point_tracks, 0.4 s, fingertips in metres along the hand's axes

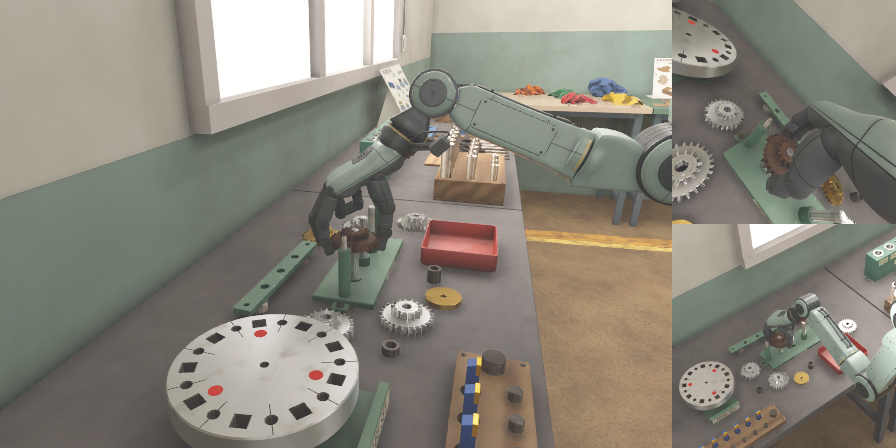R 31 29 784, 2 93 36, -100 3 -4, 64, tips 19 15 149, 30 99 150, 8 98 150, -14 51 67. Base. Camera 395, -1 -93 -37
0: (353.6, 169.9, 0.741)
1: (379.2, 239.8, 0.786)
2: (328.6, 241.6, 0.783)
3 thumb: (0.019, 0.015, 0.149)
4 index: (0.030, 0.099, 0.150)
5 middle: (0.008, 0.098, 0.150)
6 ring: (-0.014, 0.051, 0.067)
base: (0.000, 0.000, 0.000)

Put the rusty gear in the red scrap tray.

0: (354.1, 149.5, 0.727)
1: (374.8, 222.0, 0.773)
2: (332.7, 223.1, 0.770)
3 thumb: (0.023, 0.054, 0.140)
4 index: (0.029, 0.076, 0.147)
5 middle: (0.008, 0.078, 0.145)
6 ring: (-0.014, 0.051, 0.068)
